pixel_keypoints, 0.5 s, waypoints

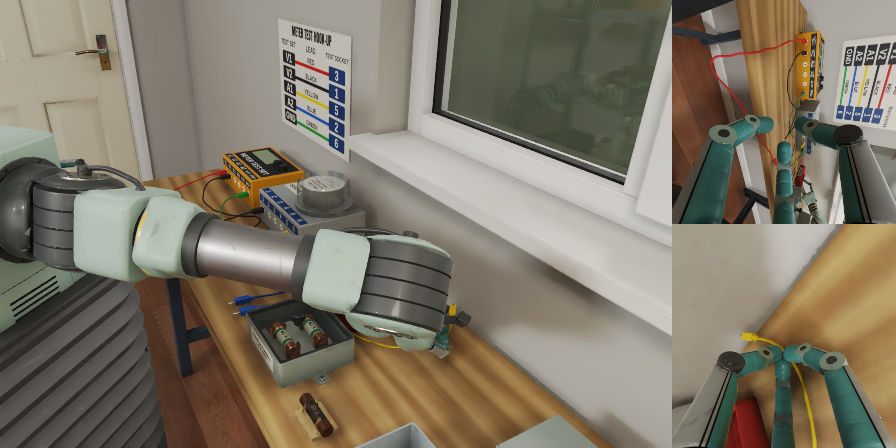R 191 203 986, 56 34 76, -47 88 -5, 3, tips 0 -12 146, 8 3 144, -8 3 144. L -593 -89 1322, 77 16 61, 10 -98 14, 28, tips 0 22 146, 19 -11 146, -19 -11 147. Base. Camera 1397, 0 -89 -45

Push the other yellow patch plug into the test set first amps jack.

R572675449602684457598697457t500501501i503504503m496504503 L206428500261432500258456500t500499500i500500500m500500500 B500500500
